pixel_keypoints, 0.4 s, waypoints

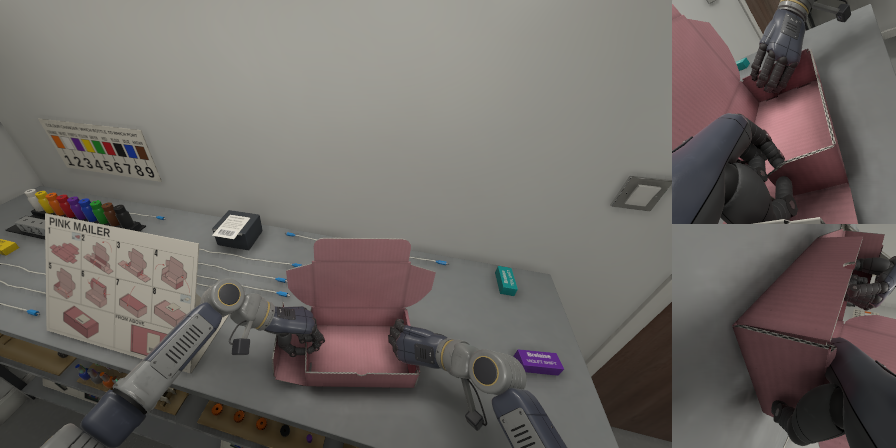R 173 272 714, 9 2 100, -99 6 9, 4, tips 15 42 121, 21 61 123, 5 61 124, -13 62 122, -28 64 109. L -61 292 682, 24 85 48, -95 31 -8, 0, tips 16 -37 106, 19 -51 108, 7 -45 63, -10 -43 55, -21 -41 49. Base. Head 7 38. Camera 1534, 0 -79 -61

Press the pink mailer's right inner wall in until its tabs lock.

R573716523571675517564675518t505526486i500491497m500492497r500500500l500501500 L457637517467697508478691509t504480486i505519484m500500500r500500500l499500502 B500500500
